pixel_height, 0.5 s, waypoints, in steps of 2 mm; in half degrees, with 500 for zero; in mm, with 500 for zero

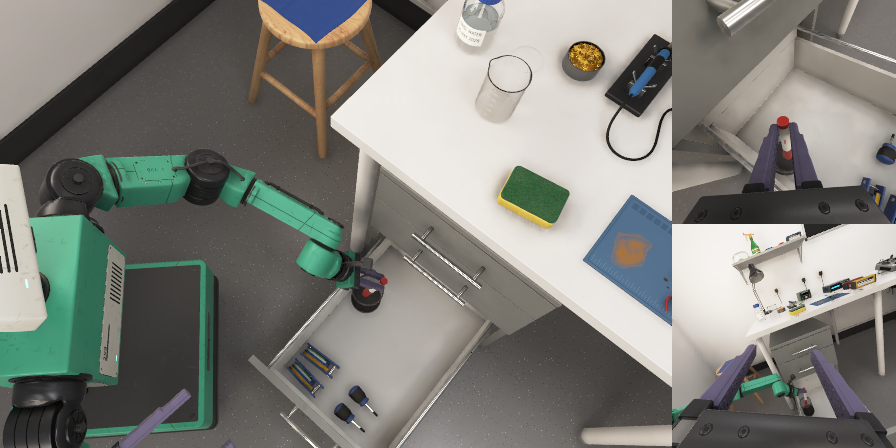R -165 774 16, 72 7 69, 60 43 -67, 80. L 116 1327 354, 65 76 -2, -3 -1 -100, 15. Camera 1586, 1 93 36, 100 -1 0

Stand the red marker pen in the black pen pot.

R203424406500500500500 L377285101501500499485
